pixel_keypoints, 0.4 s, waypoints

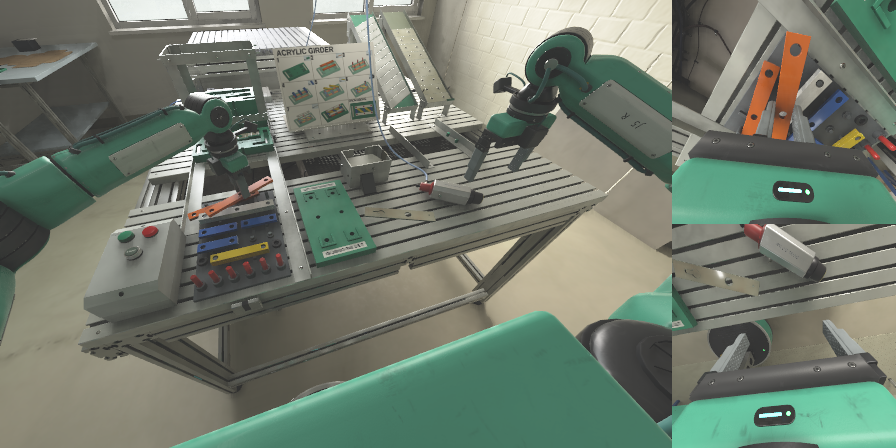R 350 -121 522, 1 67 74, 95 -22 20, 110. L -259 -92 646, 4 68 73, 72 49 -50, 25. Camera 483, 0 -68 -74

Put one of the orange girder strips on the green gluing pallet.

R686337499 L436392475454451493448450467
